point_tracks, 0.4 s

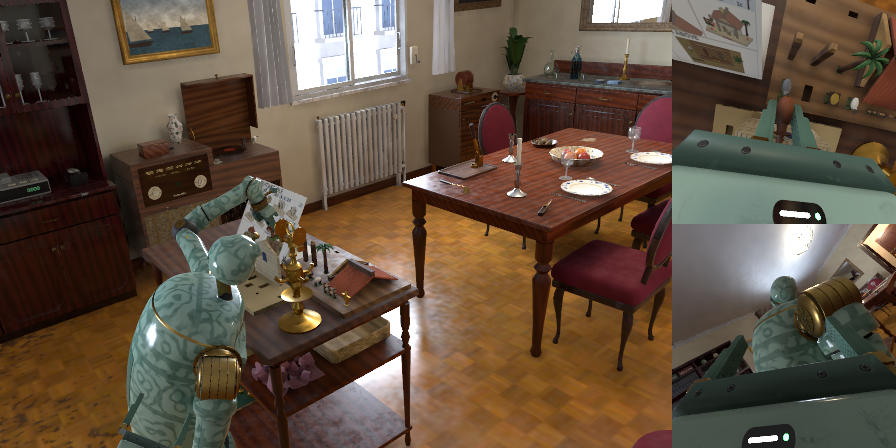R -396 426 1305, 30 -79 53, 89 43 14, 110. L -242 21 2232, 36 75 55, 60 26 -75, 21. Base. Camera 1814, -7 -92 -38
0: (138.2, 460.7, 1.242)
1: (136.9, 396.9, 1.296)
2: (189.6, 418.6, 1.314)
10: (260.4, 205.0, 2.165)
11: (276.4, 229.8, 2.216)
12: (270.9, 227.0, 2.247)
base: (0.000, 0.000, 0.000)

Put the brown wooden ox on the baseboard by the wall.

0: (138.2, 460.9, 1.242)
1: (136.8, 397.1, 1.296)
2: (189.5, 418.7, 1.314)
10: (240.0, 201.4, 2.146)
11: (254.7, 226.1, 2.205)
12: (252.1, 224.7, 2.220)
